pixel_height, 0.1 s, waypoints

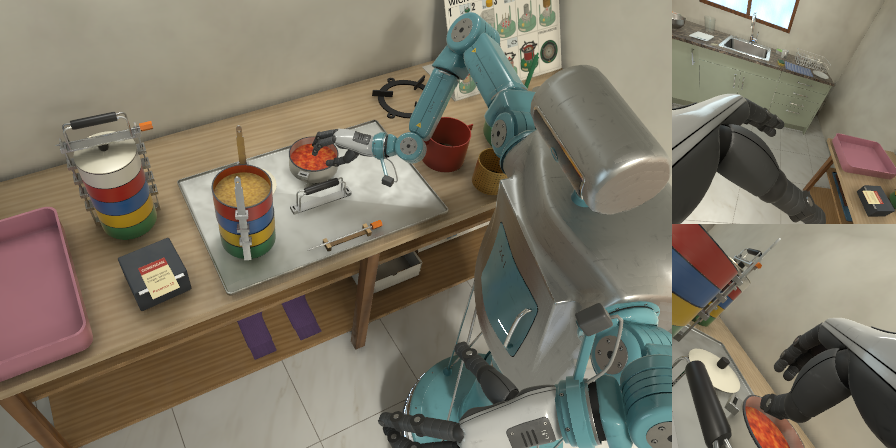R 10 1020 1056, -64 74 19, -72 -67 18, 30, tips 15 25 125, 21 70 125, 4 70 125. L 123 591 264, -54 54 65, 72 -10 68, 96, tips 15 12 123, 21 -106 124, 4 -106 125. Base. Camera 1137, 3 77 64, 100 -4 0

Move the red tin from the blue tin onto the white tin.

R308162148500503500499t501500500i500499500m500500500 L427386545500500500500 B500500500
